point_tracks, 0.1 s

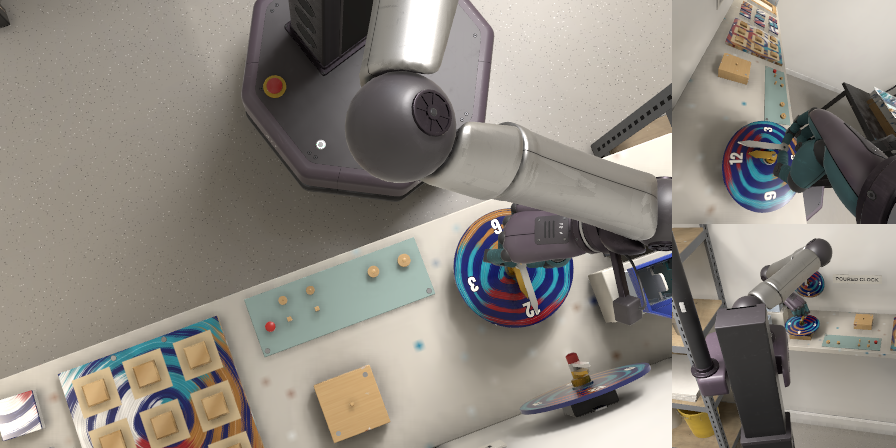R 234 49 1225, -2 26 97, -100 -7 -1, 3, tips 17 33 106, 19 58 108, 6 45 62, -11 42 56, -22 42 51. Base. Camera 1320, 1 -13 -99
0: (539.0, 238.6, 1.109)
1: (526.6, 261.6, 1.225)
2: (508.5, 260.4, 1.225)
3: (0.017, 0.033, 0.106)
4: (0.019, 0.058, 0.108)
5: (0.006, 0.045, 0.062)
6: (-0.011, 0.042, 0.056)
7: (-0.022, 0.042, 0.051)
base: (0.000, 0.000, 0.000)

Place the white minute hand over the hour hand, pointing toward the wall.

0: (540.4, 238.2, 1.111)
1: (526.8, 261.4, 1.227)
2: (511.3, 260.4, 1.227)
3: (0.018, 0.038, 0.104)
4: (0.019, 0.053, 0.105)
5: (0.006, 0.044, 0.063)
6: (-0.011, 0.043, 0.056)
